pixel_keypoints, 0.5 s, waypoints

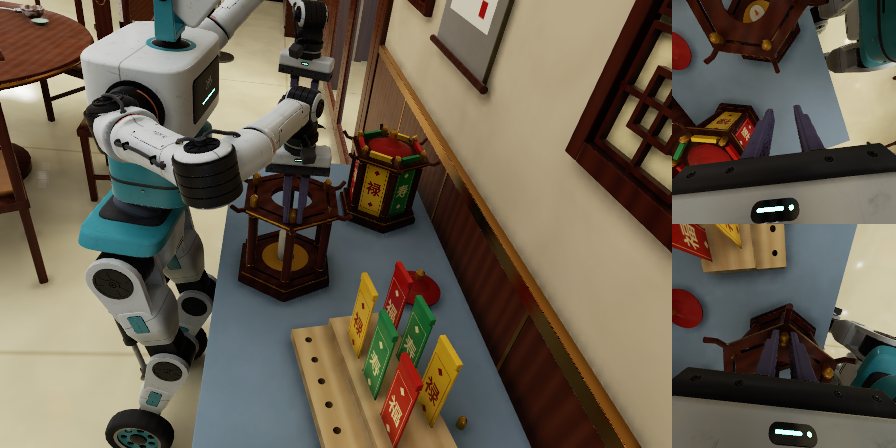R -95 -17 1044, -13 81 58, -99 -6 -14, 17. L -92 -276 1251, -14 81 57, -97 -22 7, 35. Base. Camera 834, 15 -81 -57

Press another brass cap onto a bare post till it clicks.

R461417500469489501444486499 L469275500 B500500500
